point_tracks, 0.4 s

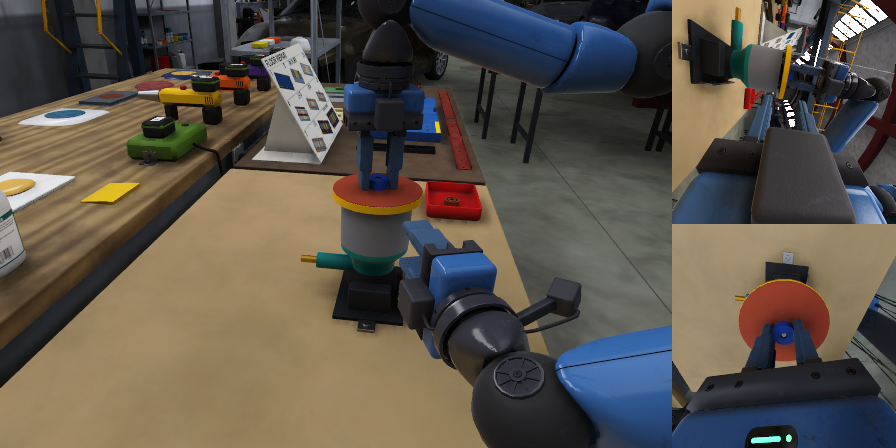R 58 -62 640, -2 90 44, 99 -4 13, 28. L 87 26 509, -19 -44 88, 1 -89 -45, 34. Base. Camera 416, 1 -90 -44
0: (382.8, 87.9, 0.587)
1: (359.9, 178.1, 0.637)
2: (394.2, 177.0, 0.644)
10: (462.7, 314.4, 0.404)
11: (417.6, 224.6, 0.497)
12: (413.0, 268.1, 0.521)
base: (0.000, 0.000, 0.000)

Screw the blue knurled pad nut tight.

0: (382.6, 87.4, 0.587)
1: (371.4, 175.2, 0.646)
2: (382.8, 179.0, 0.634)
10: (463.1, 314.1, 0.404)
11: (417.9, 224.5, 0.497)
12: (413.3, 267.9, 0.521)
